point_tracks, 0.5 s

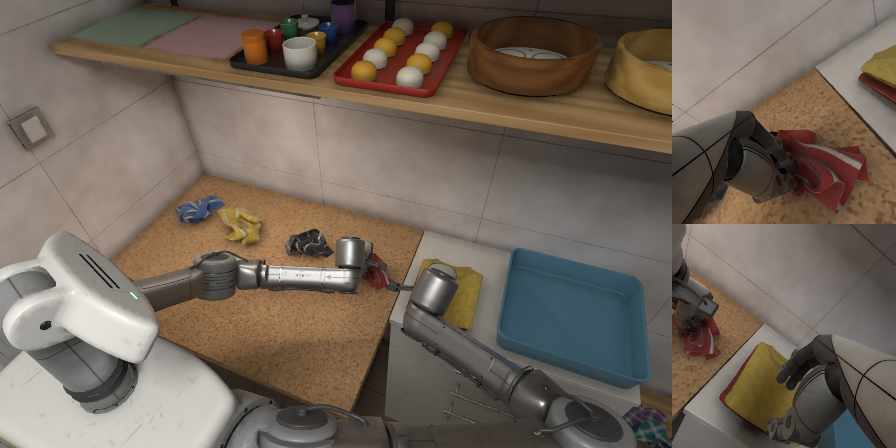R 244 182 1038, 9 65 75, 40 -72 57, 45, tips 14 20 134, 25 81 135, 7 81 136, -11 43 71. L 89 142 1270, 6 70 71, -23 70 -67, 0, tips 17 -40 135, 26 -54 135, 7 -54 137, -11 -44 65. Base. Camera 1806, -5 -72 -69
0: (435.8, 268.0, 0.948)
1: (427.9, 305.6, 1.020)
2: (434.7, 284.8, 1.057)
3: (0.014, 0.020, 0.134)
4: (0.025, 0.081, 0.135)
5: (0.007, 0.081, 0.136)
6: (-0.011, 0.043, 0.071)
10: (363.5, 243.2, 1.185)
11: (363.2, 271.6, 1.264)
12: (364.5, 266.6, 1.277)
13: (0.017, -0.040, 0.135)
14: (0.026, -0.054, 0.135)
15: (0.007, -0.054, 0.137)
16: (-0.011, -0.044, 0.065)
base: (0.000, 0.000, 0.000)

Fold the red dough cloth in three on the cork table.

0: (435.9, 268.0, 0.949)
1: (428.0, 305.6, 1.021)
2: (434.8, 284.7, 1.057)
4: (0.025, 0.080, 0.135)
6: (-0.010, 0.043, 0.071)
10: (363.5, 242.6, 1.183)
11: (363.1, 271.1, 1.261)
12: (364.3, 266.1, 1.275)
13: (0.020, -0.062, 0.127)
14: (0.024, -0.047, 0.132)
15: (0.006, -0.042, 0.131)
16: (-0.011, -0.045, 0.061)
